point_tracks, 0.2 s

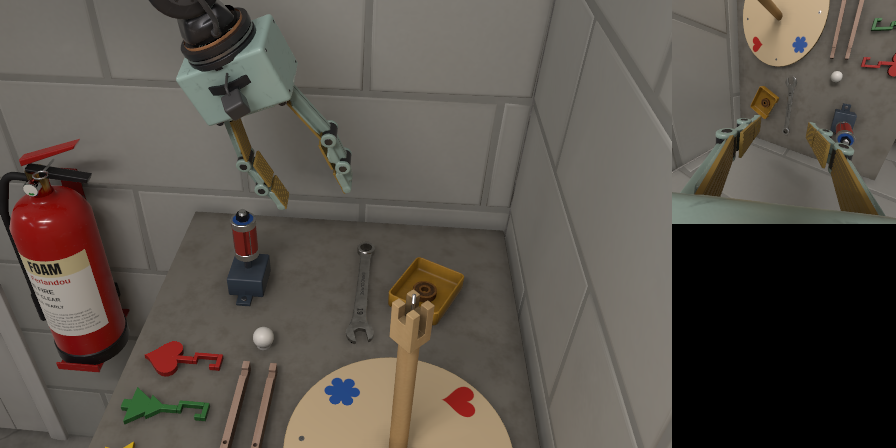R -38 -58 908, 40 64 66, -91 22 34, 90. Base. Camera 756, 0 -78 -62
0: (269.3, 120.0, 0.829)
1: (343.8, 172.9, 0.889)
2: (274.7, 191.7, 0.927)
base: (0.000, 0.000, 0.000)

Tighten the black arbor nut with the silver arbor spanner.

0: (268.3, 119.0, 0.827)
1: (343.1, 172.1, 0.887)
2: (273.9, 191.0, 0.925)
base: (0.000, 0.000, -0.001)
